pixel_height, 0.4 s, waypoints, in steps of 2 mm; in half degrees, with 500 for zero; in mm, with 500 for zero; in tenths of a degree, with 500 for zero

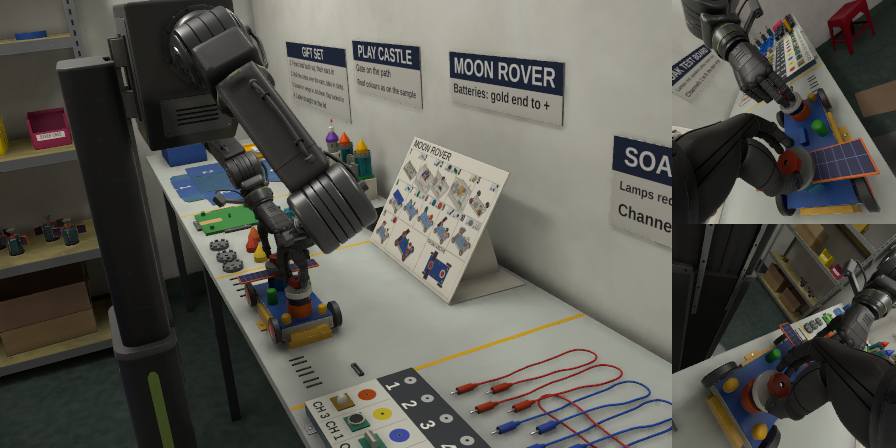R -129 531 1135, 2 100 0, -65 1 76, 35, tips 12 15 105, 20 63 106, 5 63 105, -8 34 55, -18 33 49. L -179 530 1259, -1 100 -1, -69 0 72, 35, tips 13 -15 104, 20 -62 105, 5 -63 105, -8 -34 55, -18 -33 49. Base. Camera 1451, -3 35 94, 100 9 0

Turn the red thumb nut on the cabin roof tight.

R295278461499413501493t500505500i499494500m500495500r500500500l500500500 L276255460501414499494t500495500i499504500m500504500r500499500l500500501 B500500500
